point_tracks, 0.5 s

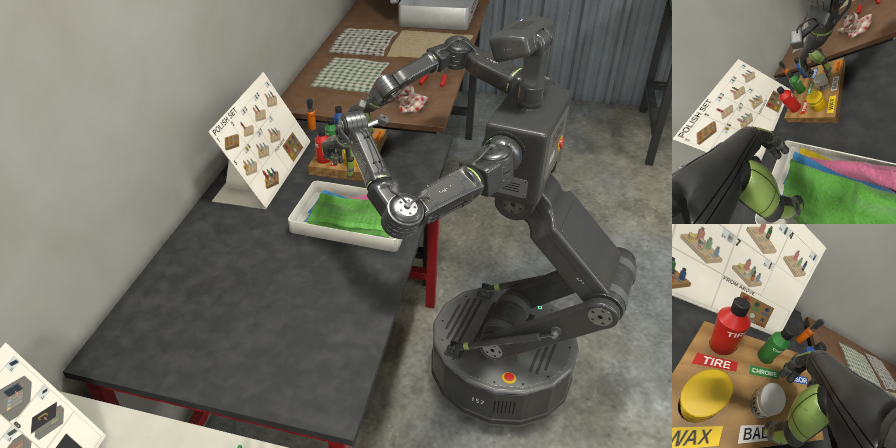R 82 -312 2197, 6 78 62, -75 -38 54, 63, tips 15 8 124, 24 86 126, 6 86 126, -10 40 66, -22 39 59. L 22 -169 1888, 6 78 62, 45 53 -72, 61, tips 15 -9 124, 24 -85 125, 7 -85 125, -10 -40 66, -22 -39 59. Base. Camera 1206, -6 -79 -61
0: (357.8, 99.8, 2.122)
1: (368.5, 135.2, 2.174)
2: (349.6, 127.9, 2.219)
3: (0.015, 0.008, 0.124)
4: (0.024, 0.086, 0.126)
5: (0.006, 0.086, 0.126)
6: (-0.010, 0.040, 0.066)
7: (-0.022, 0.039, 0.059)
10: (340.5, 129.7, 1.814)
11: (348.9, 172.0, 1.860)
12: (336.3, 159.1, 1.917)
13: (0.015, -0.009, 0.124)
14: (0.024, -0.085, 0.125)
15: (0.007, -0.085, 0.125)
16: (-0.010, -0.040, 0.066)
17: (-0.022, -0.039, 0.059)
base: (0.000, 0.000, 0.000)

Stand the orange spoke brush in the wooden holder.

0: (360.5, 78.5, 2.113)
1: (371.0, 114.7, 2.164)
2: (352.5, 107.8, 2.210)
3: (0.015, 0.007, 0.124)
4: (0.024, 0.087, 0.126)
7: (-0.021, 0.039, 0.058)
10: (340.4, 129.6, 1.815)
11: (348.9, 172.0, 1.860)
12: (336.3, 159.1, 1.918)
